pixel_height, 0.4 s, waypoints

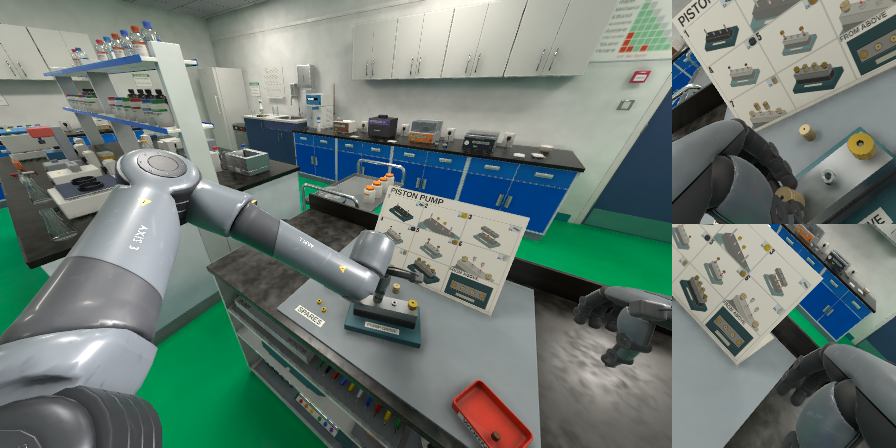R 444 359 223, 0 100 0, 40 0 92, 57, tips 17 10 124, 27 83 125, 6 84 125, -16 84 121. L 114 468 413, -1 100 -8, -30 -8 -95, 12, tips 20 -33 123, 25 -60 124, 6 -62 124, -13 -42 57. Base. Camera 584, 0 52 85, 100 0 0

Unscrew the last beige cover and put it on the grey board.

R599336225t500500500i500500500m500500500r500500500 L377292115499395500488t501480493i499509497m500510496r500500500 B500500501
